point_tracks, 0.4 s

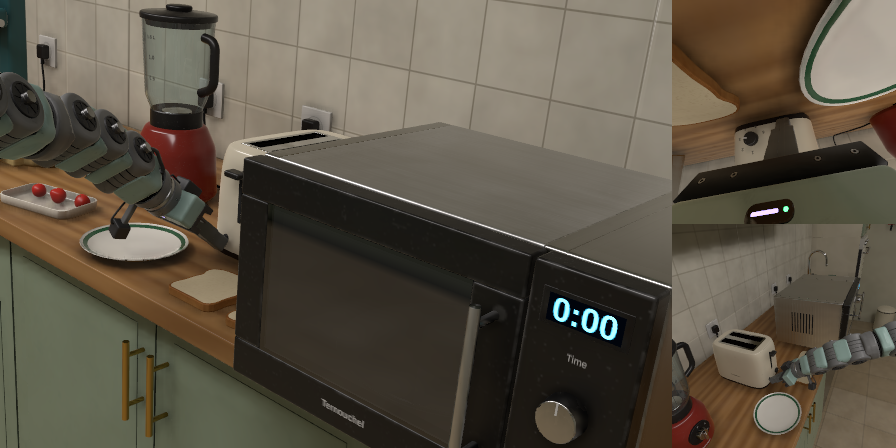R -197 28 1433, 46 47 76, -74 -27 62, 0. Base. Camera 543, 8 -94 -32
0: (173.4, 205.1, 1.343)
1: (220.6, 241.7, 1.427)
2: (212.7, 238.2, 1.440)
base: (0.000, 0.000, 0.000)

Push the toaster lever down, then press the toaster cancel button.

0: (150.7, 201.8, 1.307)
1: (208.4, 242.9, 1.380)
2: (184.9, 232.2, 1.417)
